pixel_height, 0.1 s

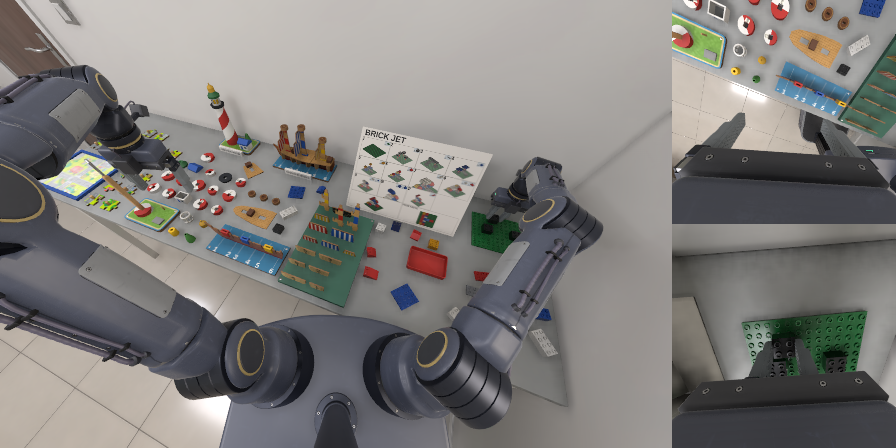R 593 674 493, -1 100 0, 94 1 -34, 31. L -428 408 396, 0 100 0, 100 0 -6, 110. Base. Camera 716, 0 83 56, 100 0 0

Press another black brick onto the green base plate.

R494216042500500500470 L164185308500500500500 B500500500
